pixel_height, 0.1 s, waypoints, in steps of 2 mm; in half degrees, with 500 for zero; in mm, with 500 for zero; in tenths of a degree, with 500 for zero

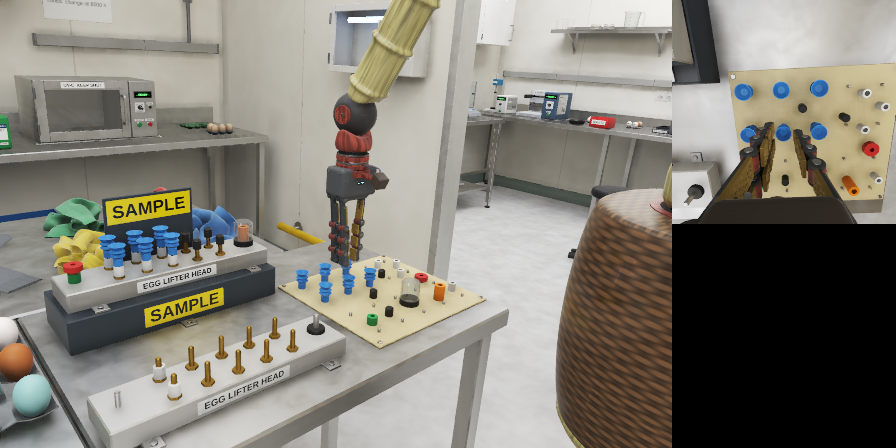R 41 378 985, 0 100 -1, 76 1 65, 27. Base. Camera 1319, 1 31 95, 100 -5 0

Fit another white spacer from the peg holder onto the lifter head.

R359245470501500499500 B500500500
